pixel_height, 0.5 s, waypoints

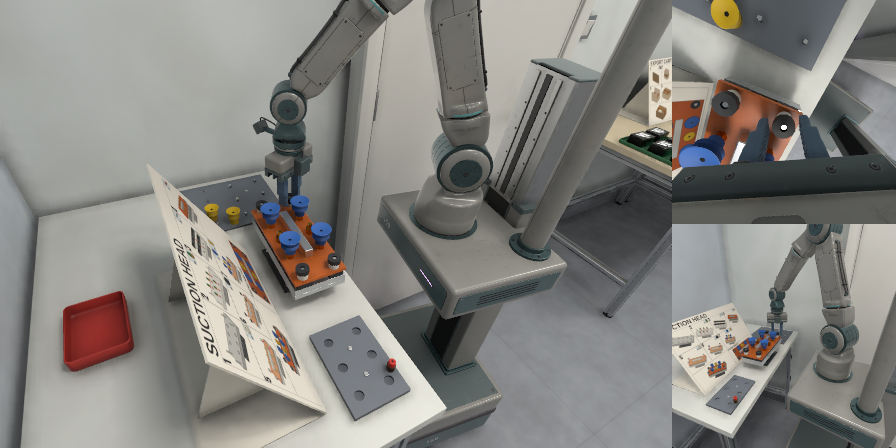R -74 513 727, -1 100 0, 54 0 84, 35. Base. Camera 621, 4 63 78, 100 -7 0

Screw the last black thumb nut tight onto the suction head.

R289195108500363500500 B500500500
